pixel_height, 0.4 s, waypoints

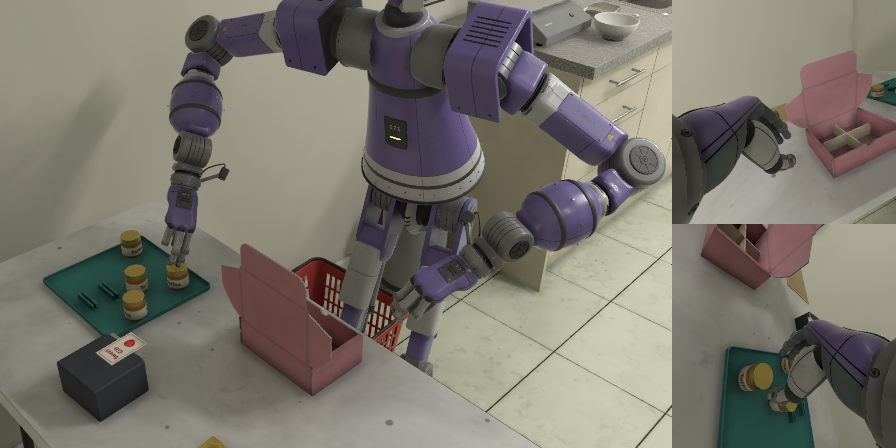R -332 956 1379, -35 93 -7, 18 0 -98, 57, tips 15 10 124, 24 82 126, 6 83 125, -10 40 66. L 141 879 1091, -45 89 10, 72 29 63, 25, tips 15 -27 124, 23 -67 125, 6 -67 125, -10 -40 66. Base. Camera 1054, 1 54 84, 100 -2 0

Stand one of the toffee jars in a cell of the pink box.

R178265057500500500500t500500500i500500500r500500500 L406309176500500500499t500500500i500500500m500500500r500501499 B500500500
